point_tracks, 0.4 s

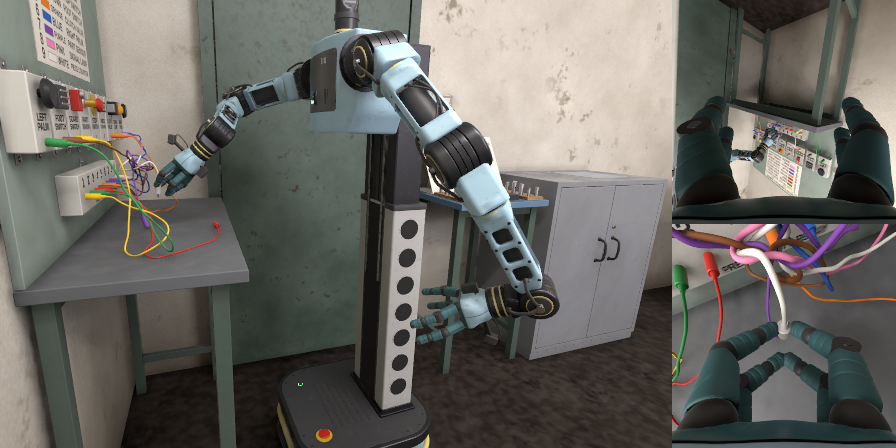R -480 -101 1074, -72 70 6, -2 -10 100, 8, tips 18 -11 130, 19 13 130, -19 5 127, -19 -5 128. L 191 193 822, -85 27 46, -37 33 -87, 112, tips 19 66 131, 19 -66 131, -19 -66 131, -19 66 131. Base. Camera 1101, 2 -97 -24
0: (193.5, 156.8, 1.068)
1: (161.6, 187.0, 1.061)
2: (165.8, 187.0, 1.088)
3: (0.018, -0.011, 0.130)
4: (0.019, 0.013, 0.130)
5: (-0.019, 0.005, 0.127)
6: (-0.019, -0.005, 0.128)
10: (481.5, 303.4, 0.766)
11: (418.8, 330.6, 0.764)
12: (429.0, 297.6, 0.879)
13: (0.019, 0.066, 0.131)
14: (0.019, -0.066, 0.131)
15: (-0.019, -0.066, 0.131)
16: (-0.019, 0.066, 0.131)
base: (0.000, 0.000, 0.000)

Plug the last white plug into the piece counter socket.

0: (197.7, 139.1, 1.048)
1: (167.6, 171.4, 1.047)
2: (172.9, 173.8, 1.065)
3: (0.018, 0.011, 0.117)
4: (0.019, -0.024, 0.105)
5: (-0.019, -0.023, 0.107)
6: (-0.019, 0.023, 0.107)
10: (481.6, 303.4, 0.766)
11: (418.9, 330.7, 0.764)
12: (429.1, 297.7, 0.879)
